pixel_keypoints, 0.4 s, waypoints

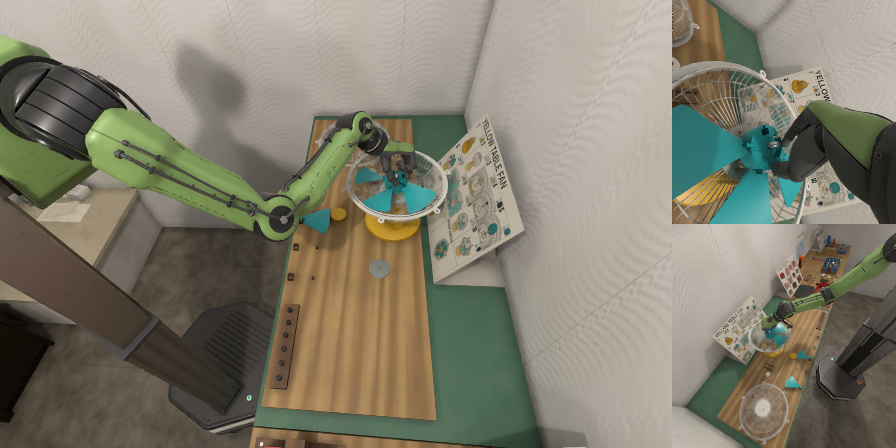R 177 -123 931, 30 79 53, 81 -50 30, 15, tips 15 26 124, 15 68 126, 6 43 70, -10 40 64. Base. Camera 887, -7 -61 -79

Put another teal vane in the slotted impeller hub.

R557362481556430486570420486t500500500i500499500m500500502r500499502 B500500500
